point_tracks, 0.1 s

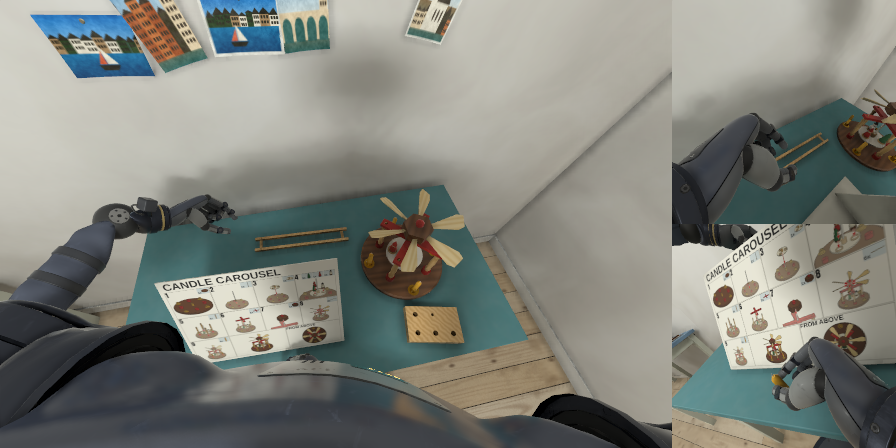R -143 393 648, -88 33 35, -11 -84 53, 4, tips 15 31 125, 16 57 126, 6 43 74, -10 40 66, -21 39 59. L -281 -2 656, 69 48 54, -16 83 -53, 15, tips 15 -26 124, 15 -68 125, 6 -43 74, -10 -40 66, -21 -39 60. Base. Camera 817, 0 -53 -85
0: (319.7, 368.4, 0.606)
1: (280.2, 379.5, 0.642)
2: (280.2, 368.9, 0.654)
3: (0.015, 0.031, 0.125)
4: (0.016, 0.057, 0.126)
5: (0.006, 0.043, 0.074)
6: (-0.010, 0.040, 0.066)
7: (-0.021, 0.039, 0.059)
10: (181.6, 197.6, 0.591)
11: (225.5, 227.7, 0.646)
12: (230.8, 216.6, 0.665)
13: (0.015, -0.026, 0.124)
14: (0.015, -0.068, 0.125)
15: (0.006, -0.043, 0.074)
16: (-0.010, -0.040, 0.066)
17: (-0.021, -0.039, 0.060)
base: (0.000, 0.000, 0.000)

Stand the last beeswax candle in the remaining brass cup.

0: (319.7, 368.4, 0.606)
1: (280.2, 378.7, 0.643)
2: (280.3, 369.8, 0.653)
3: (0.016, 0.038, 0.124)
4: (0.017, 0.052, 0.125)
5: (0.007, 0.043, 0.071)
6: (-0.010, 0.040, 0.063)
7: (-0.020, 0.039, 0.056)
10: (181.5, 197.7, 0.591)
11: (225.5, 227.7, 0.646)
12: (230.7, 216.7, 0.665)
13: (0.015, -0.025, 0.124)
15: (0.006, -0.044, 0.074)
